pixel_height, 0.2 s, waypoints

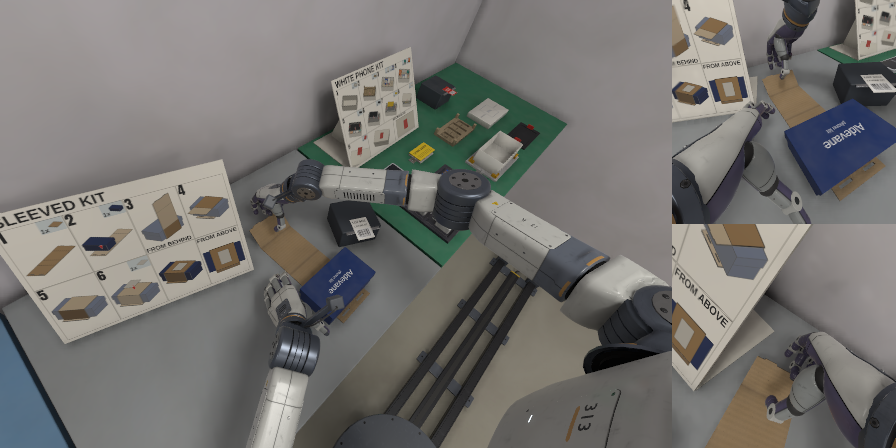R -81 725 529, -6 98 -18, -76 7 65, 48, tips 18 7 119, 16 92 123, 5 49 100, -10 39 84, -20 36 70. L 37 726 298, 41 85 32, 63 -1 -77, 96, tips 15 36 106, 21 -130 107, 4 -130 108, -13 -131 104, -31 -125 83. Base. Camera 789, 12 80 59, 99 -15 0

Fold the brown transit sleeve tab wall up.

R266219064500500500547t498482504i505511502m500550526r497559539l492553537 L305302063t500500500i500500500m500500500r500500500l500500500 B500500500
